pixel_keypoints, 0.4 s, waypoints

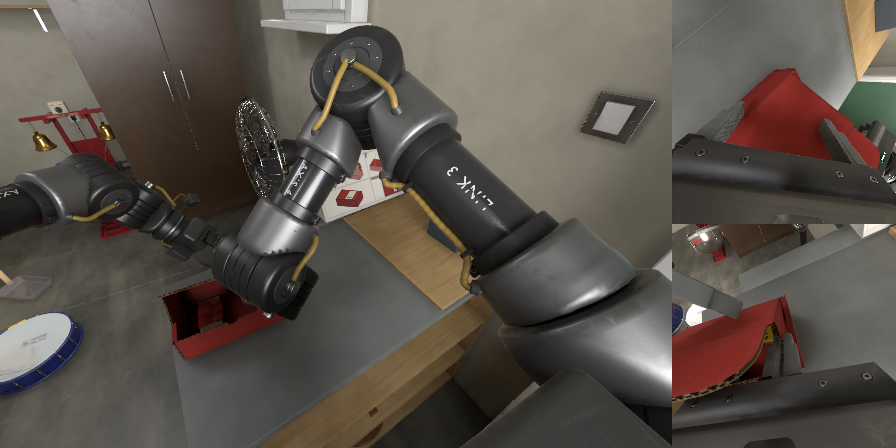R -137 120 577, -32 16 93, 91 -21 35, 2. L -240 85 603, 61 59 53, 76 -22 -62, 105. Base. Camera 1416, 0 -79 -62

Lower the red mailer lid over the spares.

R442586503424588496446579510 L343516508408555509379565507 B500500500
